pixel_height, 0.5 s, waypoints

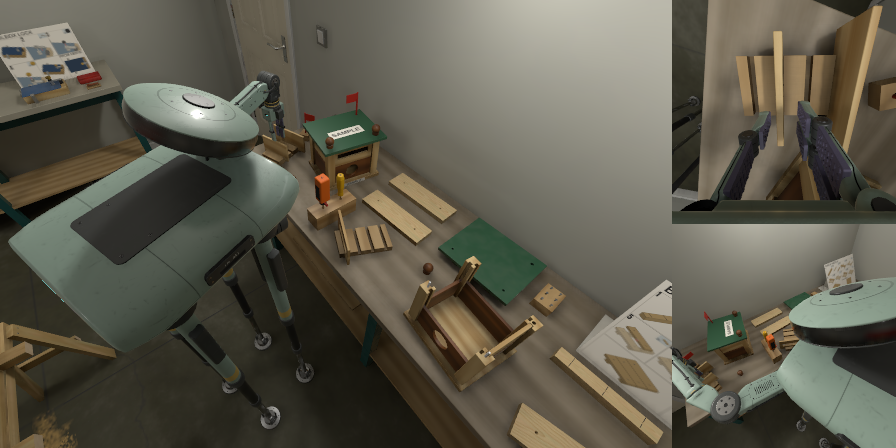R -270 826 1232, 0 100 0, 59 0 81, 32. Base. Camera 957, 0 76 65, 100 0 0

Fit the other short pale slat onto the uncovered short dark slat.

R276141095500498500500 B500500500
